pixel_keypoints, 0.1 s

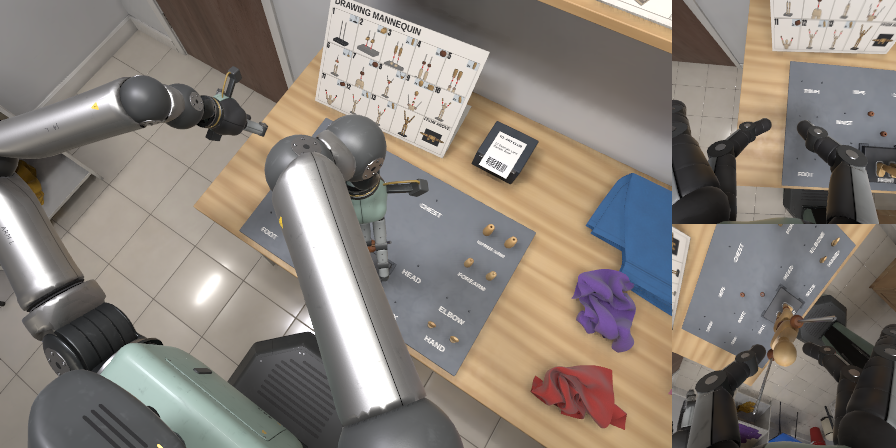R 47 -9 696, 11 34 93, 7 93 -35, 42, tips 0 -31 145, 23 103 129, 0 29 146, -23 102 130. L -188 -232 929, 36 -12 93, 82 51 -25, 29, tips 0 25 145, 23 -102 129, 0 -22 146, -23 -102 129. Base. Camera 1049, -9 -32 -94

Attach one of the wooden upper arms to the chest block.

R533438461537459466544506468t500500500i500500500m500500500r500500500 L385336500426355499408338501t500500500i500500500m500500500r500501500 B500500500
